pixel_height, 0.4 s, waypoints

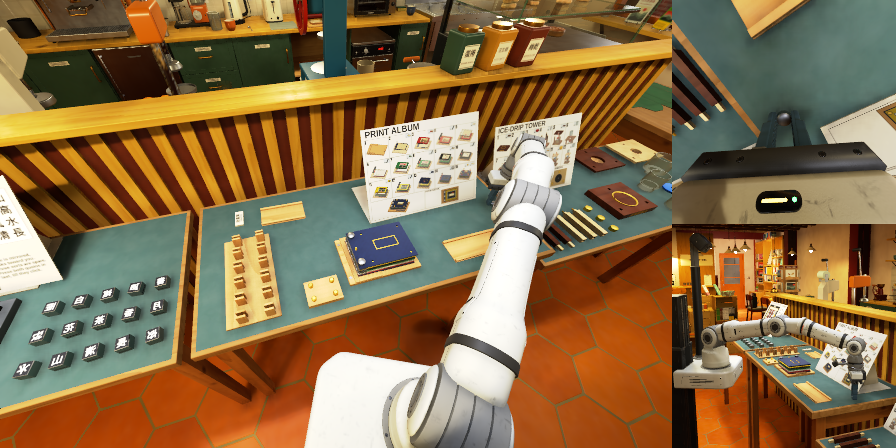R 568 659 679, 0 100 0, -99 0 13, 19. Base. Head 9 49. Camera 667, 0 75 66, 100 0 0

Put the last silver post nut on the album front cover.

R491194055500475500481 B500500500 E500500
